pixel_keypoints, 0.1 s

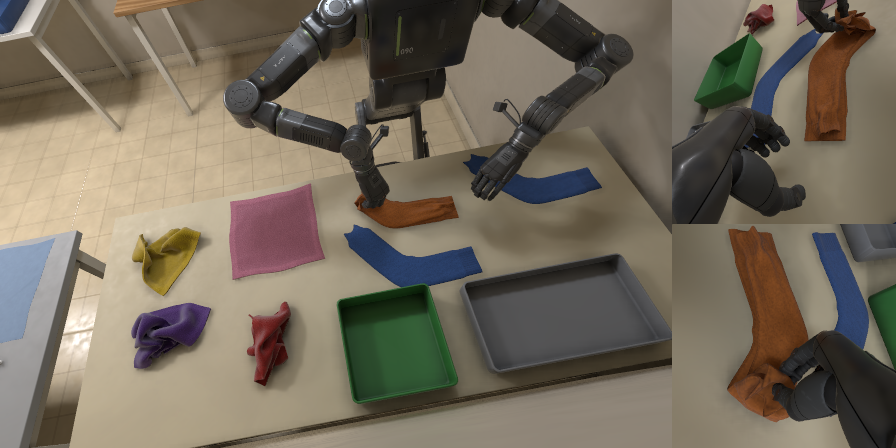R 107 -89 1024, -15 27 95, 70 71 -9, 0, tips 17 45 122, 20 61 126, 4 59 126, -13 53 122, -27 55 109. L 421 -112 939, 10 49 87, 79 -57 23, 50, tips 15 -14 124, 21 -79 125, 4 -79 125, -12 -79 122, -27 -81 110. Base. Camera 910, -10 -49 -87

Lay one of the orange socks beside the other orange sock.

R549441501534458501537462502t502522489i500480492m501491496r500500500l500500500 L665396498661429497640448500t500500500i500500500m500500500r500500500l500500500 B500500500
